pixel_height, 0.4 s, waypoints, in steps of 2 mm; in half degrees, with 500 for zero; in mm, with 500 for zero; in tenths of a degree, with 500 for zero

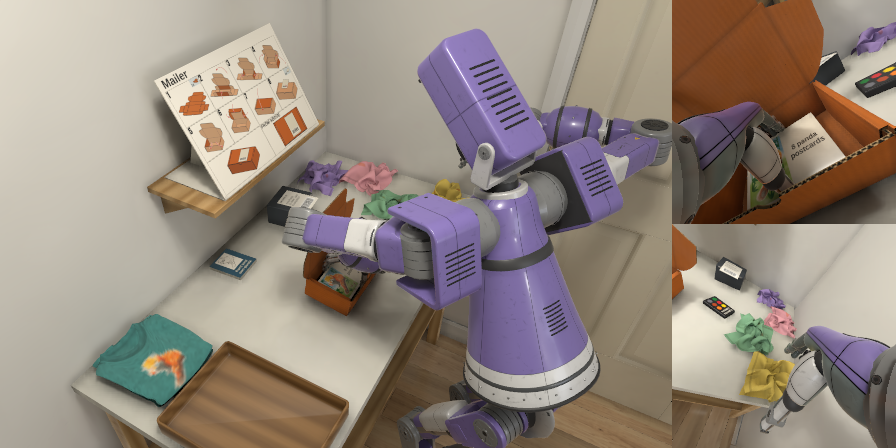R 438 876 1309, 1 100 0, -72 0 69, 96, tips 15 -13 123, 21 106 124, 4 106 125, -13 107 122. L 33 1058 1055, -32 93 17, 83 36 -43, 96, tips 15 12 122, 21 -101 126, 4 -101 126, -12 -101 122. Base. Camera 1875, 0 64 77, 100 -1 0

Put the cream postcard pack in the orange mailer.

R478170500t500500501i500499500m500500500 L344274406500500502457t500471504i499518503m500513500r500502500 B500500500
